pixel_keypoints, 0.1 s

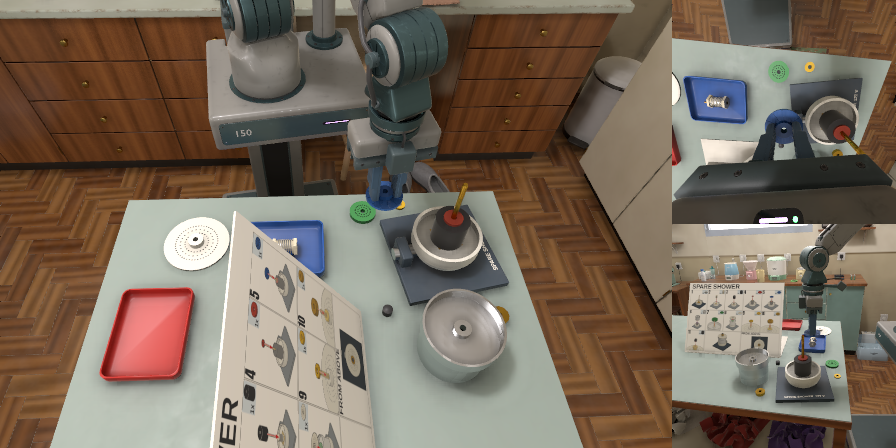R 73 -51 640, -1 61 79, 97 -17 14, 23. Base. Camera 627, 1 -61 -80

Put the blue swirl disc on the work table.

R534390571517477562540472560 B500500500
